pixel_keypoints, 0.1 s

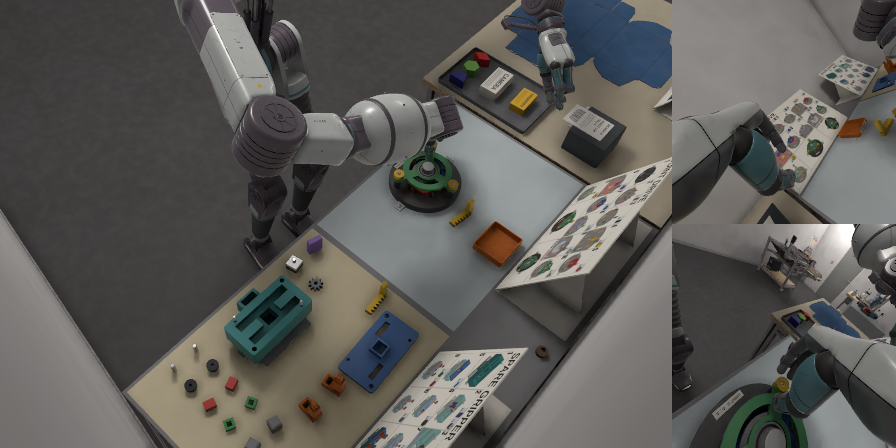R 251 -212 1738, -2 54 84, 37 -78 51, 34, tips 22 31 153, 34 85 155, 9 85 154. L 545 -309 1670, 14 90 40, -12 -39 91, 18, tips 22 -31 153, 23 -85 155, 9 -54 92. Base. Camera 2249, 3 -56 -83

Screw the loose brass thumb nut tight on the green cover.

R602330500592387502598367499t500504500i500497500m500497500 L716241500712311502721317498t500500500i500499500m500500500
